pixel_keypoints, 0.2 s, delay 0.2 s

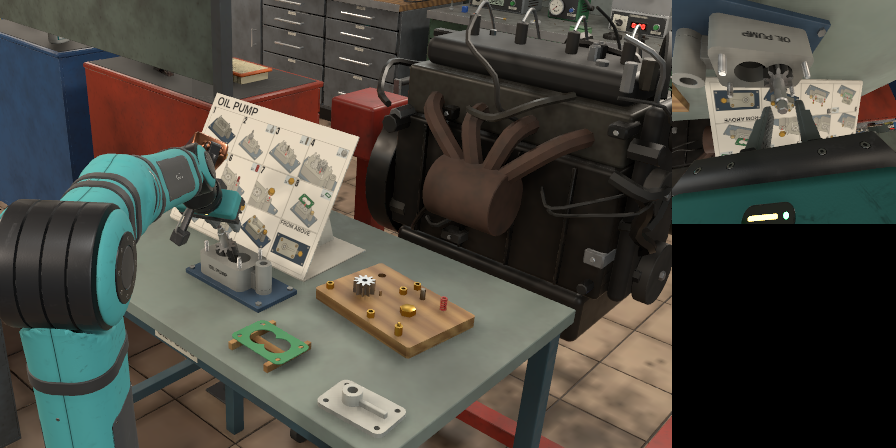R -210 0 1466, 17 37 91, -96 -15 24, 31. Camera 1583, 4 -91 -42

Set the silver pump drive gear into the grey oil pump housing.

R363479499399516498376508500
